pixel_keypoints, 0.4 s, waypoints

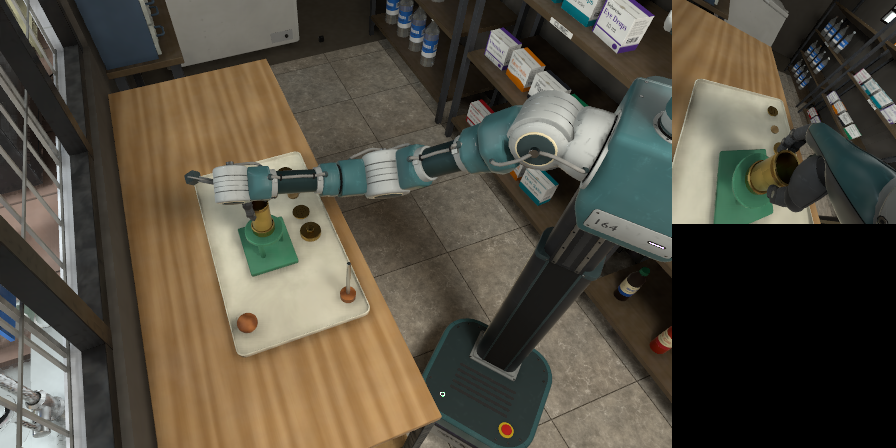R -191 -44 1143, 1 60 80, 26 -77 58, 47, tips 15 15 125, 25 76 125, 6 78 126, -10 42 56, -22 42 51. Base. Camera 1861, -1 -59 -81

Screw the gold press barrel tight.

R414421500424490497418455503t500494500i499507500m500505500r500499506l501498507 B500500500
